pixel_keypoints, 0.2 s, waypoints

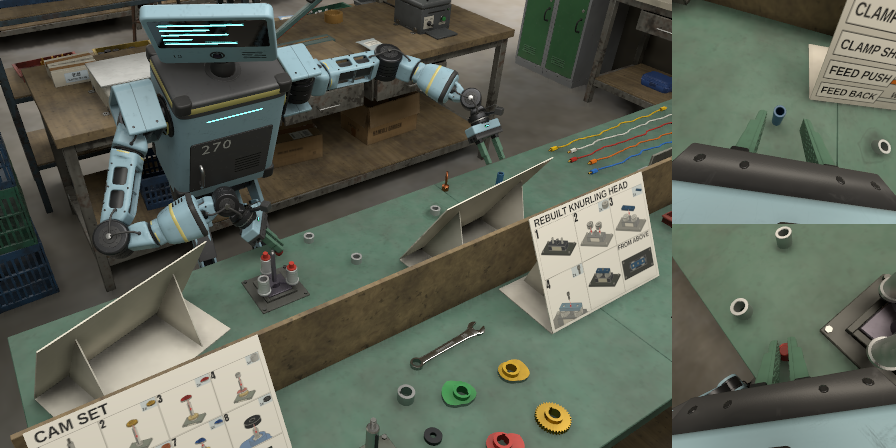R -166 63 1744, 66 60 46, 2 60 -80, 12. L 519 -215 1975, 36 93 -3, -85 32 -41, 48. Base. Camera 1130, 0 -80 -60

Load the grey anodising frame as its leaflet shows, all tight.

R412493499443527496442533502 B500500500
